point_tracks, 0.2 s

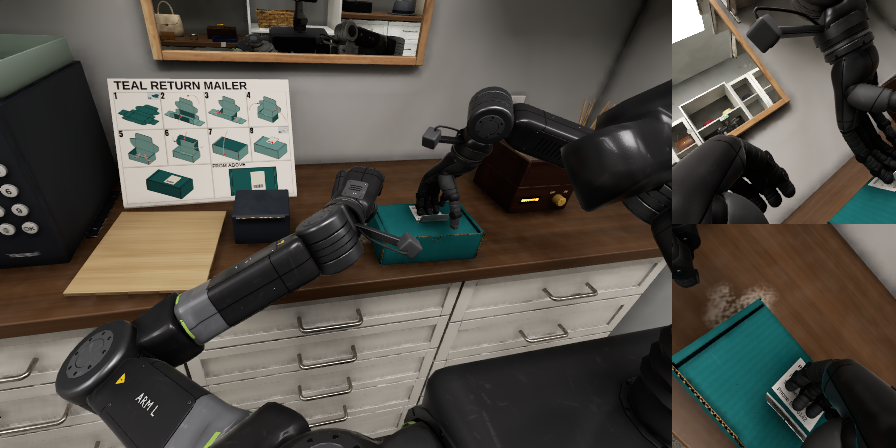R 211 -15 706, 8 95 30, -38 -25 89, 81, tips 15 3 124, 21 105 123, 3 92 126, -12 91 122, -27 92 108. L 67 -41 648, 18 18 97, -24 96 -13, 30, tips 14 -25 124, 21 -69 125, 4 -69 125, -13 -70 122, -28 -72 110. Base. Camera 485, 6 -81 -58
0: (439.0, 156.8, 0.670)
1: (455.3, 222.1, 0.662)
2: (423.4, 210.5, 0.751)
3: (0.015, 0.003, 0.124)
4: (0.021, 0.105, 0.123)
5: (0.003, 0.092, 0.126)
6: (-0.012, 0.091, 0.122)
7: (-0.027, 0.092, 0.108)
10: (364.3, 182.3, 0.532)
11: (367.5, 213.8, 0.645)
12: (373.6, 188.5, 0.651)
13: (0.014, -0.025, 0.124)
14: (0.021, -0.069, 0.125)
15: (0.004, -0.069, 0.125)
16: (-0.013, -0.070, 0.122)
17: (-0.028, -0.072, 0.110)
base: (0.000, 0.000, 0.000)

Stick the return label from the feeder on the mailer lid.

0: (439.5, 162.6, 0.664)
1: (456.8, 228.0, 0.654)
2: (425.4, 217.2, 0.741)
4: (0.023, 0.097, 0.125)
5: (0.004, 0.092, 0.125)
7: (-0.027, 0.093, 0.108)
10: (363.7, 182.7, 0.533)
11: (367.0, 214.1, 0.646)
12: (373.1, 188.7, 0.652)
13: (0.015, -0.024, 0.124)
